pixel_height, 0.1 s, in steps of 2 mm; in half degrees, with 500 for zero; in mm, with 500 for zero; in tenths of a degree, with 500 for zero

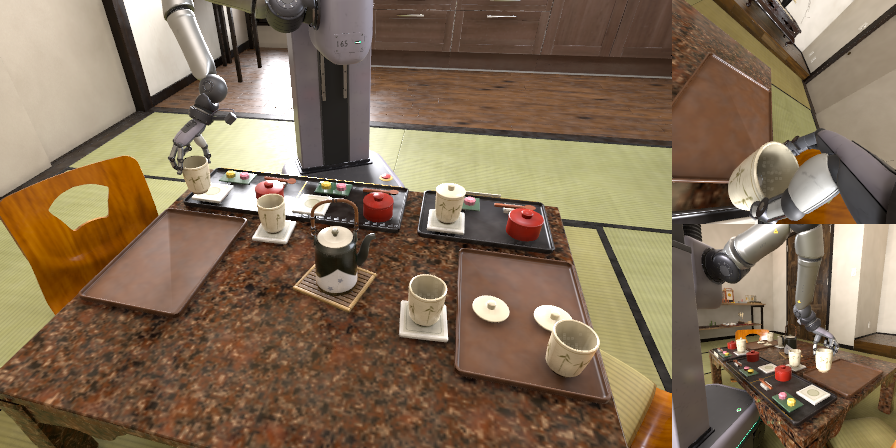R -389 512 994, -1 100 -1, -78 -1 -62, 66, tips 12 0 104, 19 82 107, 5 75 105, -9 36 47. Base. Camera 996, -2 58 81, 100 3 0

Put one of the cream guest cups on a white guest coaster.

R200159232501490499485t501512500i500498501m500494499r500500500 B500500500
